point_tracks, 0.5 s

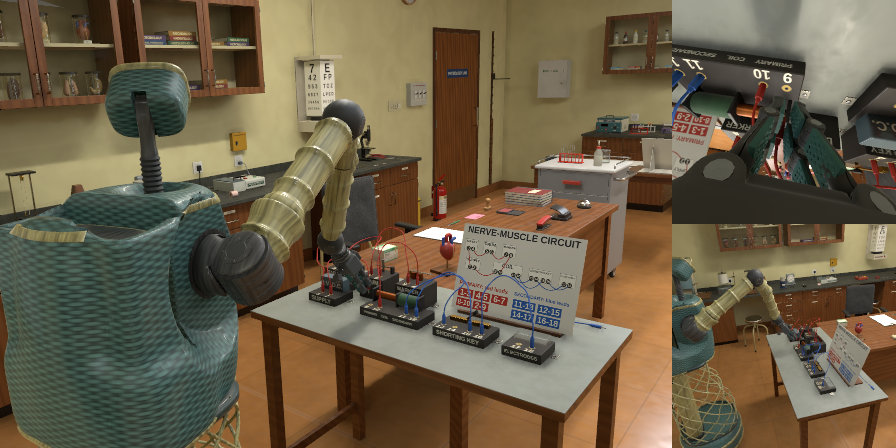R 94 211 2055, 49 68 55, -62 -18 76, 11. Base. Camera 817, -4 -97 -24
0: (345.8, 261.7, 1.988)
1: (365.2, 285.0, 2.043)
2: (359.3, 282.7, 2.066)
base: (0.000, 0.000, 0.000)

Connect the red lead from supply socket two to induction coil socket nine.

0: (346.5, 262.7, 1.993)
1: (365.6, 285.7, 2.049)
2: (360.8, 283.8, 2.068)
